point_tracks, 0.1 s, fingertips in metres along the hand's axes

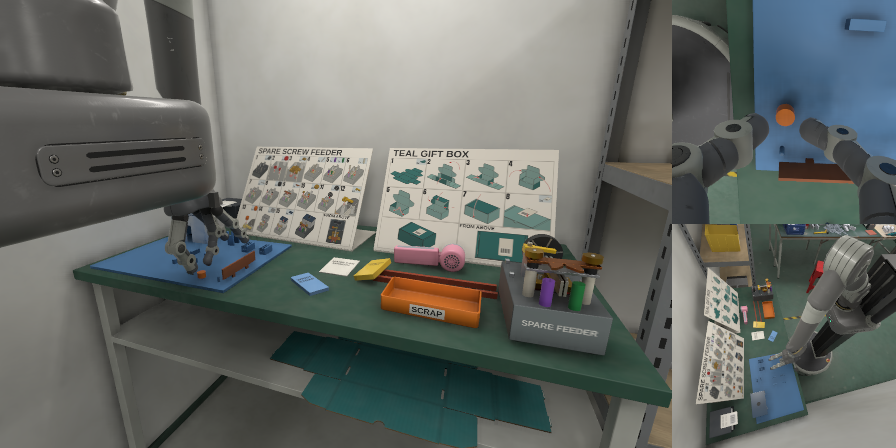R -297 77 753, 1 96 27, 36 -26 90, 25, tips 0 -25 176, 30 125 157, 0 23 178, -30 124 157. Base. Camera 1130, -1 -96 -27
0: (191.5, 204.5, 0.721)
1: (191.0, 262.1, 0.733)
2: (205.7, 254.8, 0.774)
3 thumb: (0.000, -0.025, 0.176)
4 index: (0.030, 0.125, 0.157)
5 middle: (0.000, 0.023, 0.178)
6 ring: (-0.030, 0.124, 0.157)
base: (0.000, 0.000, 0.000)

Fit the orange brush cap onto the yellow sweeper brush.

0: (192.0, 208.3, 0.723)
1: (191.4, 265.6, 0.736)
2: (206.1, 258.2, 0.776)
4 index: (0.030, 0.125, 0.156)
5 middle: (0.000, 0.024, 0.178)
